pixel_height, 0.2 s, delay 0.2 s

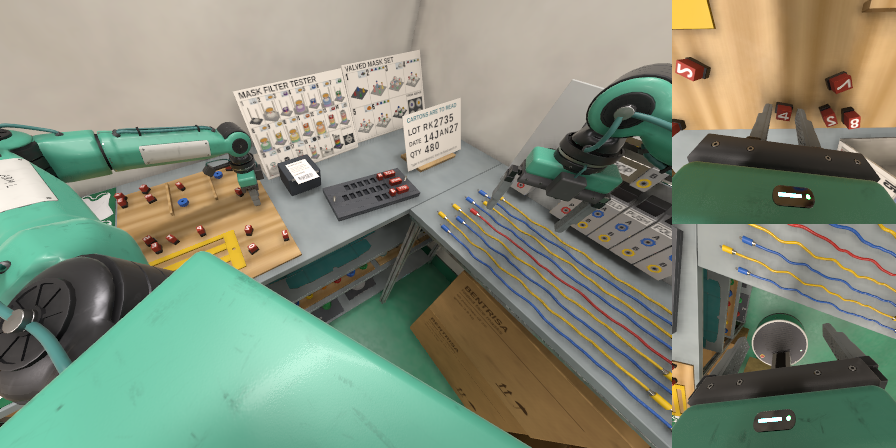R 373 330 293, 0 100 0, 87 0 -49, 110. L -267 526 539, 0 100 -1, -32 1 95, 35. Base. Head 29 51. Camera 562, 0 78 63, 100 0 0

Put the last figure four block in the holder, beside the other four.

R525212232500500500500 L255196038500500500465 B500500500
